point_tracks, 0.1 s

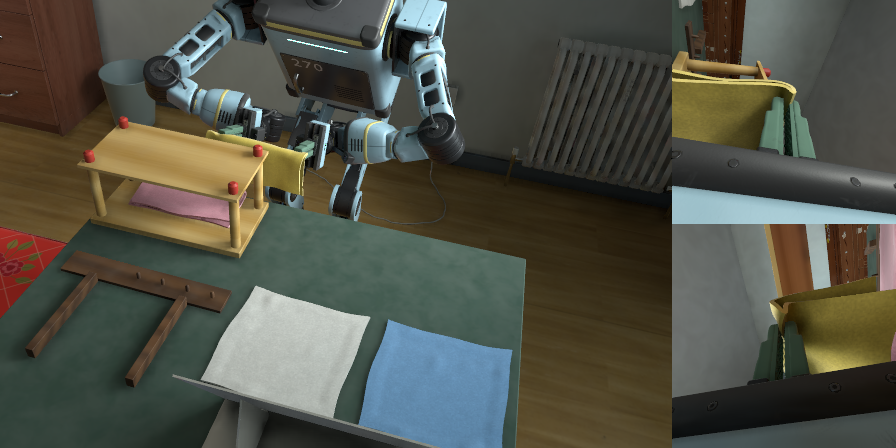R -269 -213 1537, -45 24 -86, -18 92 35, 4. L -85 -166 1498, -34 29 -89, 17 -91 -37, 4. Base. Camera 981, 7 -76 -65
0: (251.1, 128.6, 1.640)
1: (223.7, 129.4, 1.532)
2: (222.5, 139.2, 1.541)
10: (317.4, 142.6, 1.605)
11: (299.3, 146.9, 1.493)
12: (297.7, 156.7, 1.502)
base: (0.000, 0.000, 0.000)

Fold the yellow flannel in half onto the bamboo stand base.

0: (251.1, 128.7, 1.640)
1: (223.6, 130.2, 1.533)
2: (222.6, 138.3, 1.540)
10: (317.4, 142.7, 1.605)
11: (299.3, 147.8, 1.494)
12: (298.0, 156.0, 1.501)
base: (0.001, -0.033, 0.015)
